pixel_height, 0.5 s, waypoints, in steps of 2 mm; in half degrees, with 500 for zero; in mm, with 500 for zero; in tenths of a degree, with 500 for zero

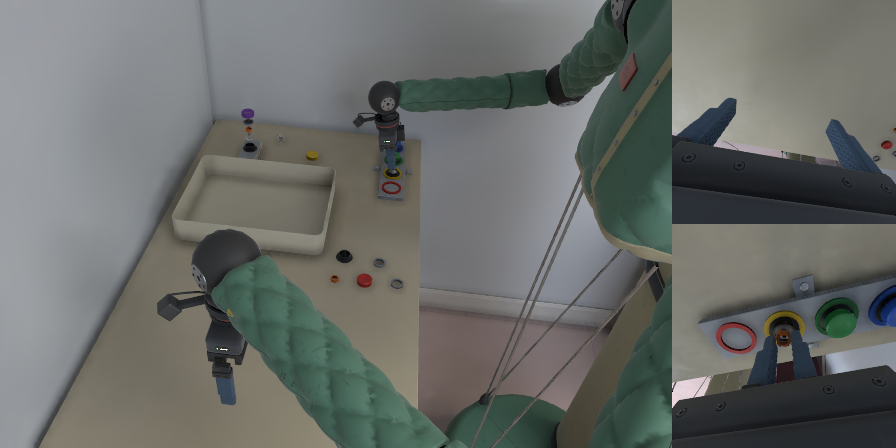R 204 948 1378, 20 98 -3, 12 0 99, 18. L -114 727 516, 0 100 0, 12 0 99, 110. Base. Camera 1803, 3 65 76, 100 -4 0

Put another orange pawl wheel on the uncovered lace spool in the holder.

R391164422500500500489 L238361538 B500500500
